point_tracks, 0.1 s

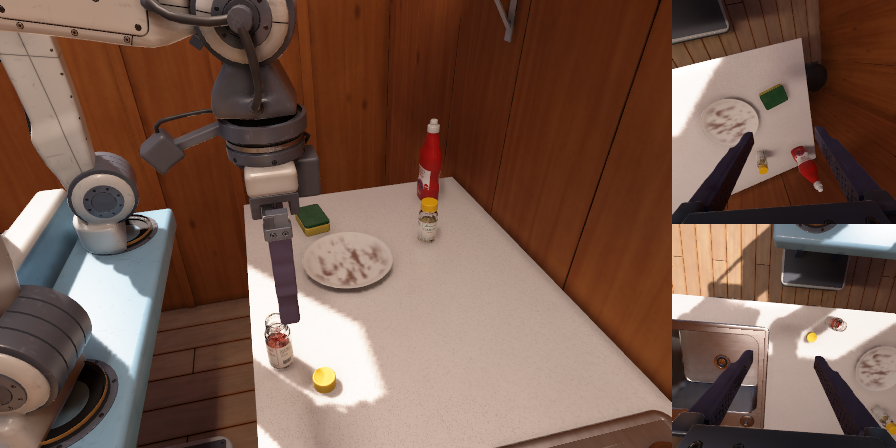R -52 55 431, 4 83 55, -20 -53 82, 80. L -131 -246 862, 23 61 76, -9 -76 64, 80. Camera 604, -4 -83 -55
0: (268.7, 170.1, 0.365)
1: (288.8, 313.2, 0.390)
2: (278.6, 249.1, 0.472)
10: (246.8, 45.0, 0.771)
11: (269.8, 86.5, 0.894)
12: (269.4, 115.4, 0.829)

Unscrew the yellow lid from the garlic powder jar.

0: (287.7, 164.2, 0.383)
1: (299.2, 302.2, 0.407)
2: (298.5, 241.0, 0.490)
10: (268.0, 72.6, 0.792)
11: (296.4, 100.2, 0.914)
12: (295.8, 134.8, 0.861)
